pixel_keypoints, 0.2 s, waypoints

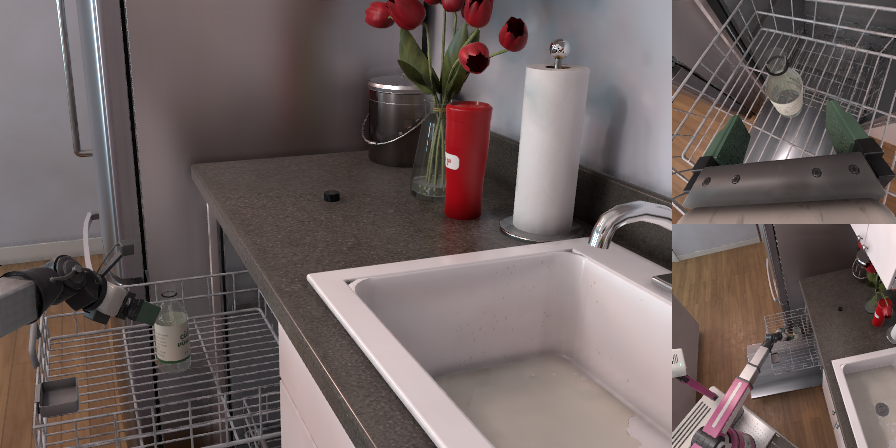R -392 162 1423, 51 35 79, 78 21 -59, 94. Camera 788, 0 -95 -33

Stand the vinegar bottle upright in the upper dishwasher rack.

R242563480270590479306615478
